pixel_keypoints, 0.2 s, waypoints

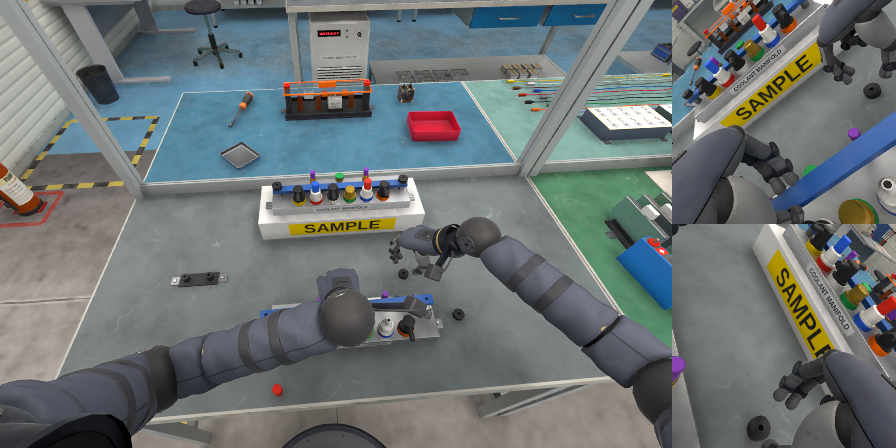R 170 96 744, 0 63 78, -70 -55 45, 36, tips 15 22 124, 23 73 125, 6 73 125, -10 40 66, -21 39 60. L 22 164 628, 0 63 78, 8 77 -63, 16, tips 15 -31 124, 24 -62 125, 6 -62 125, -10 -43 55, -22 -42 51. Base. Camera 694, 0 -63 -78

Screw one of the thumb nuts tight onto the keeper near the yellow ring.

R579514499580571497559547501t500500500i501501500m500500500r500500500l501500500 L520583526517632530517617515t502484495i499508497m500509497r500500500l500500500 B500500501
